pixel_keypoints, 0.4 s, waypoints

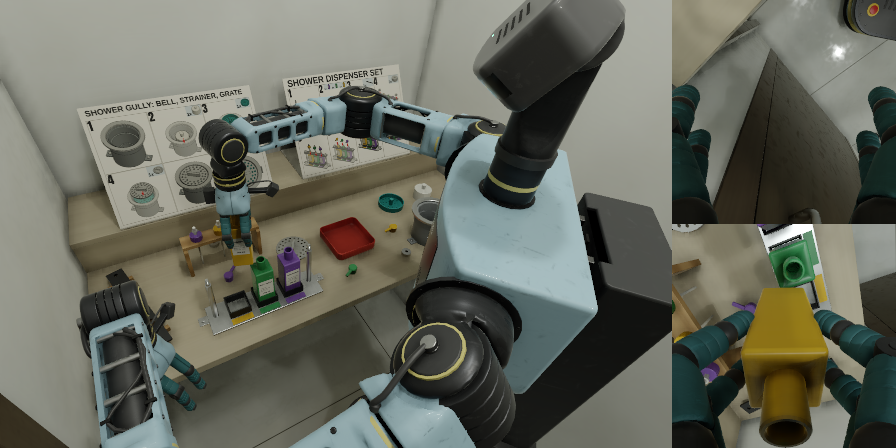R -211 20 792, -5 75 66, 18 66 -73, 38, tips 19 -27 130, 19 27 131, -19 27 131, -19 -27 130. L -308 281 635, -6 75 66, 98 18 -11, 112, tips 19 66 131, 19 -66 131, -19 -66 131, -19 66 131. Base. Camera 778, 6 -75 -66

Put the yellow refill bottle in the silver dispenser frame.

R388517547393564532399583552t500518495i500472490m500471489r500528489 L304685500359751500290726500 B500500500
